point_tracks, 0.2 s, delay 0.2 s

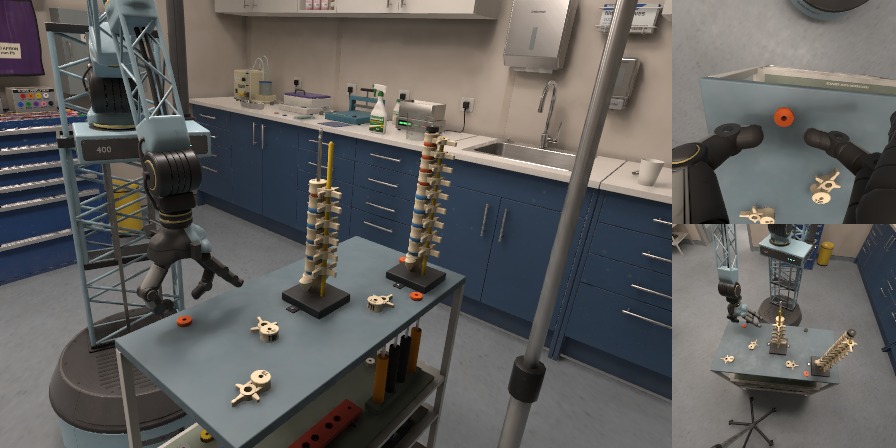R -316 162 929, -6 93 37, 61 -26 75, 46, tips 0 -36 158, 30 124 157, 0 34 160, -30 122 159. Camera 557, 6 -93 -36
0: (177.7, 248.7, 0.885)
1: (167.7, 307.8, 0.904)
2: (195.4, 295.3, 0.954)
3: (0.000, -0.036, 0.158)
4: (0.030, 0.124, 0.157)
5: (0.000, 0.034, 0.160)
6: (-0.030, 0.122, 0.159)

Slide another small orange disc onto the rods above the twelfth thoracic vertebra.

0: (179.3, 261.5, 0.895)
1: (170.7, 319.1, 0.917)
2: (195.3, 307.4, 0.962)
3: (0.000, -0.033, 0.158)
5: (0.000, 0.030, 0.160)
6: (-0.030, 0.125, 0.157)
